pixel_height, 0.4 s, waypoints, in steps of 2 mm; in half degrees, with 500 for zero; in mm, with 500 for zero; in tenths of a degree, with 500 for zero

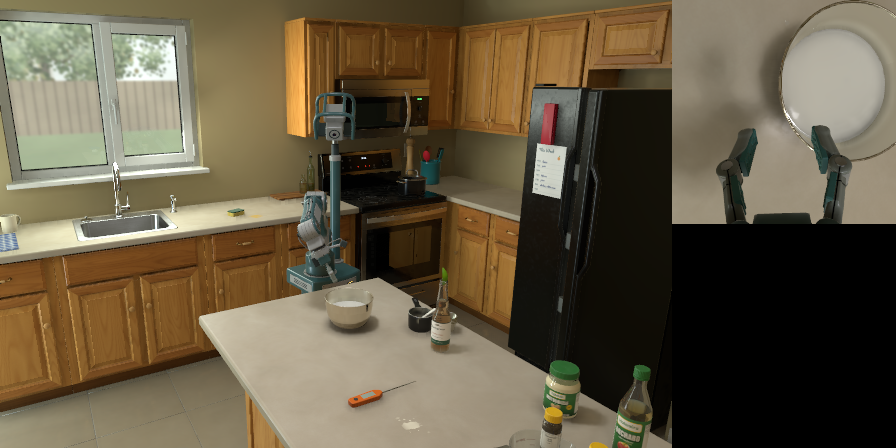R -8 706 1800, 44 89 -11, 13 -19 -97, 44. Base. Camera 1762, 0 27 96, 100 0 0

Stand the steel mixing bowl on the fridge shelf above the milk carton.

R345296492500500500500 B500500500
